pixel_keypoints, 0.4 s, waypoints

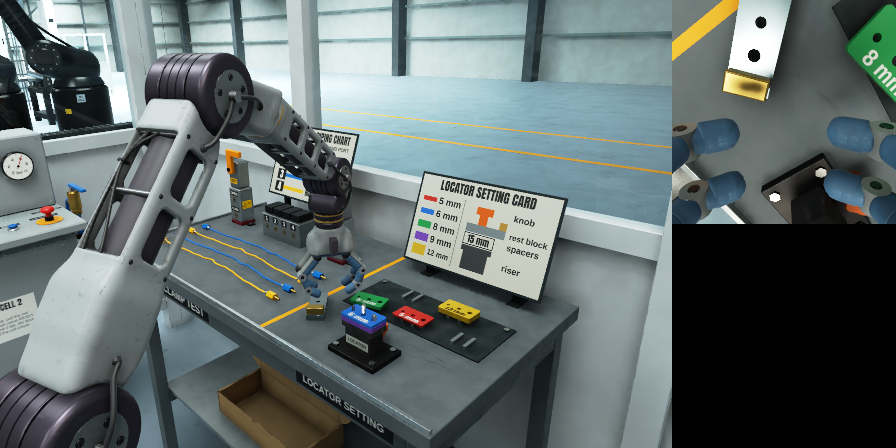R -10 141 1098, 3 94 34, 98 -10 19, 50, tips 19 -33 132, 18 33 132, -18 33 132, -18 -33 132. Base. Camera 588, -3 -94 -34

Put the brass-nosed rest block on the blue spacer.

R477534567466608573494608557t500500500i500500500m500500500r500500500 B500500500
